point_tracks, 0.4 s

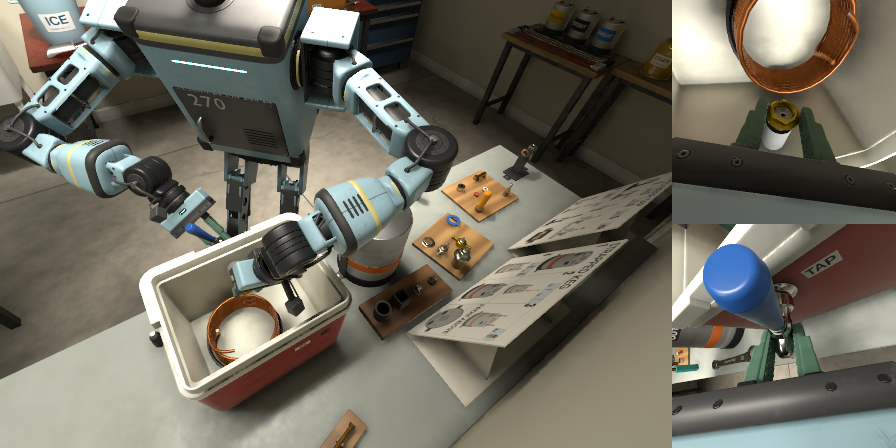R -268 42 771, 65 70 29, -73 68 3, 21. L -183 134 685, -52 45 73, -78 11 -62, 36. Base. Camera 1542, 6 -65 -76
0: (179.8, 204.4, 0.736)
1: (226.8, 235.1, 0.770)
2: (214.1, 247.0, 0.771)
10: (268.1, 267.0, 0.598)
11: (233.8, 290.8, 0.667)
12: (259.1, 284.6, 0.702)
base: (0.000, 0.000, 0.000)

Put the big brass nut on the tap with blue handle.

0: (180.1, 204.6, 0.736)
1: (223.9, 238.3, 0.770)
2: (217.7, 244.1, 0.771)
10: (268.7, 268.4, 0.596)
11: (242.7, 289.8, 0.677)
12: (251.9, 287.6, 0.690)
